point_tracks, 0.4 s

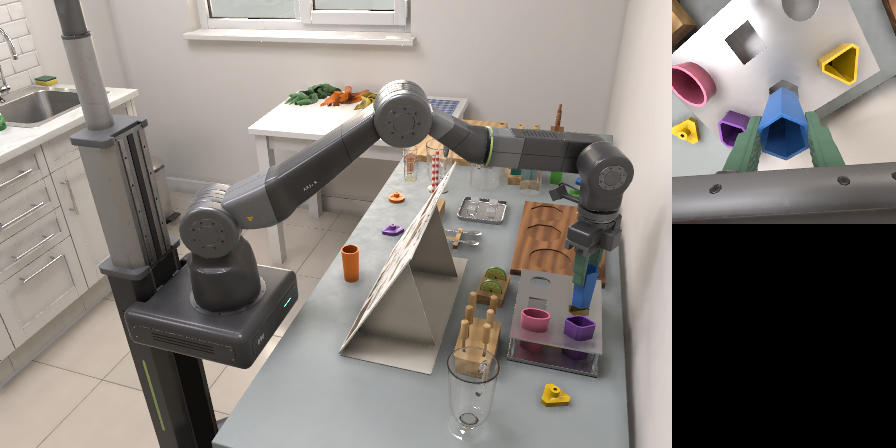R 486 97 1143, 6 86 50, 77 -36 53, 38. Base. Camera 1685, -6 -86 -50
0: (594.7, 219.3, 1.082)
1: (576.4, 278.8, 1.127)
2: (592.8, 266.7, 1.158)
base: (0.000, 0.000, 0.000)

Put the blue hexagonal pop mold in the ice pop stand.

0: (590.6, 237.0, 1.102)
1: (578.5, 290.6, 1.157)
2: (584.2, 286.4, 1.168)
